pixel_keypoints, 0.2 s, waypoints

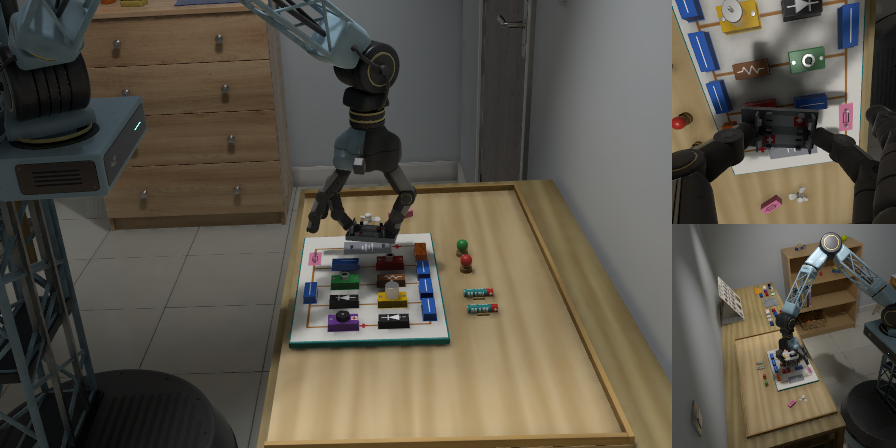R 59 -8 1375, 4 90 43, -97 -7 23, 61, tips 0 -44 176, 30 95 176, 0 40 178, -30 94 176. Base. Camera 708, -6 -90 -43

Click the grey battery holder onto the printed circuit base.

R525402554543492557508492548t500513498i500500500m500483497r500500500 B501500500
